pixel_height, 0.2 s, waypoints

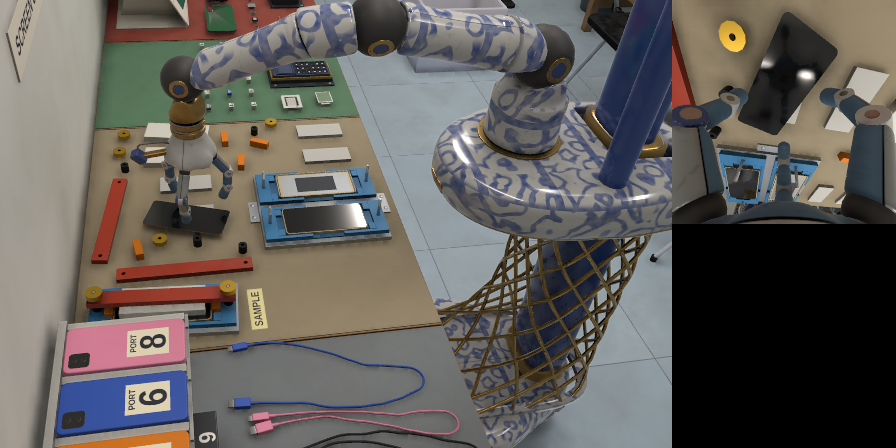R -208 845 1017, 1 100 0, 13 0 99, 90, tips 0 -53 147, 46 26 147, -46 26 147. Base. Camera 892, 4 66 75, 100 -7 0

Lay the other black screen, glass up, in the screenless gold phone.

R191199041499500501500t500500500i500501500m500501500 B500501500
